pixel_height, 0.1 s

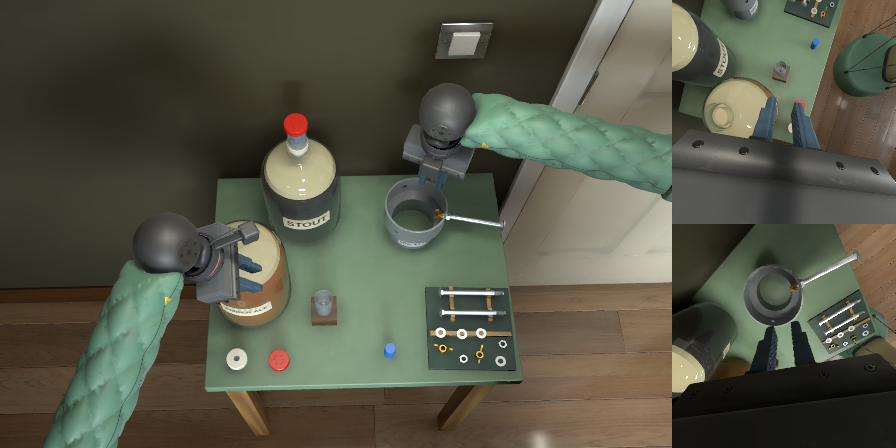R 173 1059 614, 1 100 -1, 92 -1 -40, 20. L -134 998 399, 45 88 13, 10 9 -99, 22. Base. Camera 1297, 0 90 44, 100 0 0

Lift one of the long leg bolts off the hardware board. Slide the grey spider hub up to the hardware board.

R411176196501520501500 L288277269499502500500
